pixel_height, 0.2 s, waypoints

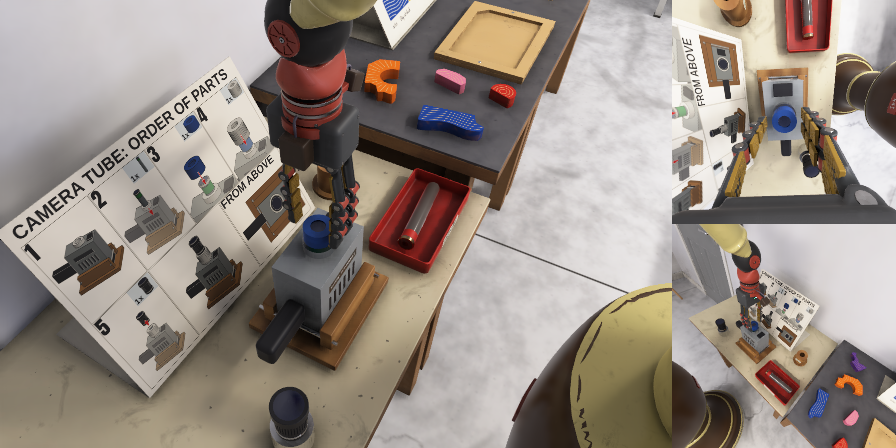R -23 551 490, 1 100 0, 87 -1 -48, 56. Camera 756, 0 75 66, 100 0 0

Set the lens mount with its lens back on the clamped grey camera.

R313219230499493500518
